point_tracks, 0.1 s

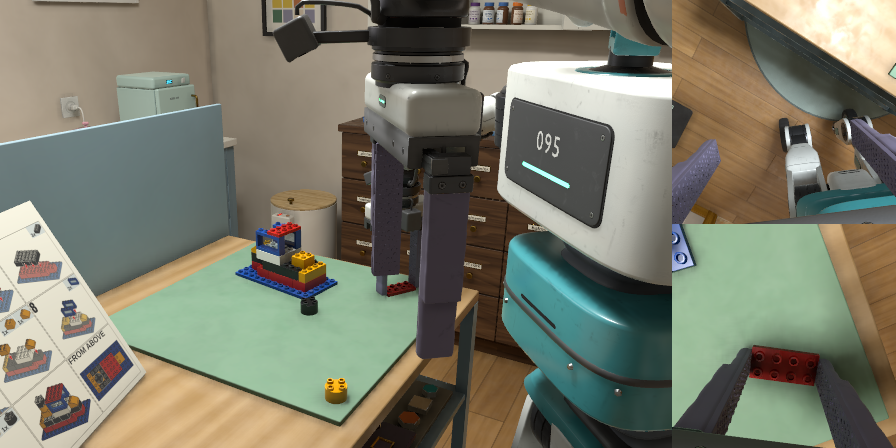R 119 115 1166, 0 95 33, 88 -15 44, 63. L 56 56 477, 0 94 33, -17 -32 93, 128. Base. Camera 1354, 0 -94 -33
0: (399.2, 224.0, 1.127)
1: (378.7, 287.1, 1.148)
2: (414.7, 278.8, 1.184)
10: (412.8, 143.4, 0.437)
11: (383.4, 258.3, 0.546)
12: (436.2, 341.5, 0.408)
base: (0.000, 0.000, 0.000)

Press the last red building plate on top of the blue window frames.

0: (397.8, 218.2, 1.124)
1: (379.7, 281.3, 1.146)
2: (411.1, 273.7, 1.180)
